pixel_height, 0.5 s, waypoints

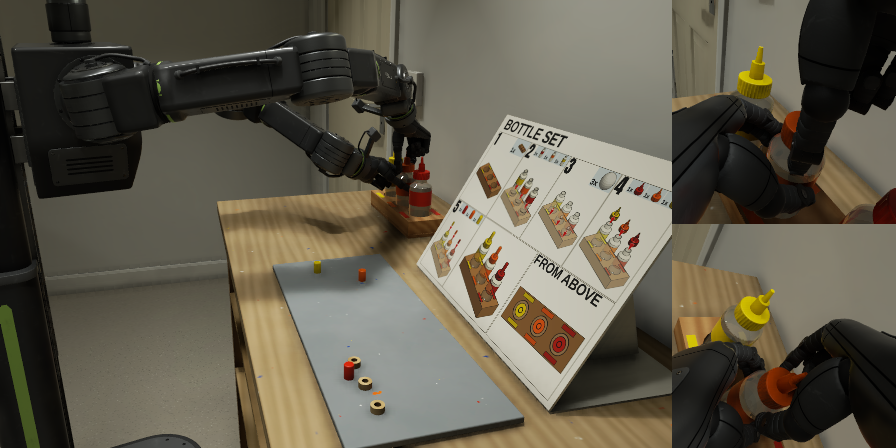R 150 283 1196, 0 100 -2, 60 2 80, 26, tips 12 13 105, 13 66 106, 5 37 62, -8 34 53, -18 34 48. L 151 326 1199, 82 57 -5, -7 1 -100, 39, tips 14 -14 105, 20 -65 105, 5 -65 105, -9 -36 47, -18 -35 43. Base. Camera 406, 0 33 94, 100 0 0

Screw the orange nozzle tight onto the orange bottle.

R406165122502404501501t500500500i500500500m500500504r500500503l500499502 L404185078500500500485t503459484i498521494m499521493r500500500l500500500 B500500500
